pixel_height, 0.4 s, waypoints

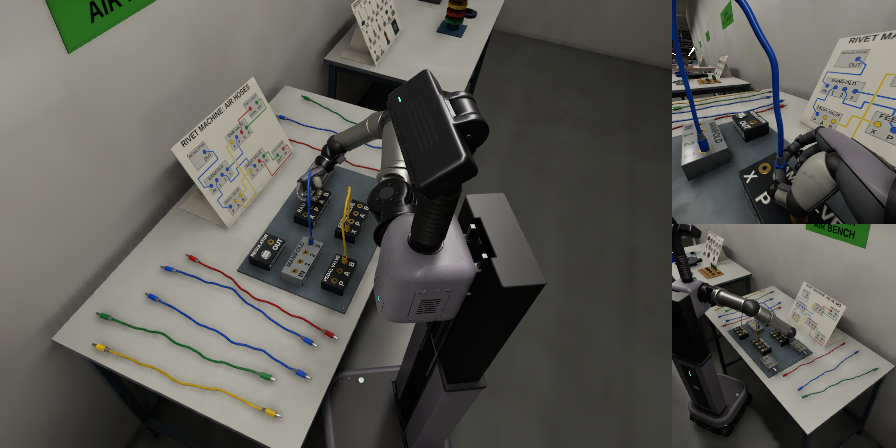R -42 1047 992, 6 67 -74, -99 -4 -12, 2, tips 14 29 91, 16 49 93, 6 38 52, -8 36 46. Base. Camera 1118, 3 76 65, 100 -4 0

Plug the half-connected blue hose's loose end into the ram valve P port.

R309203063500500499498t503525480i506474477m500499501r500500500 B500500500
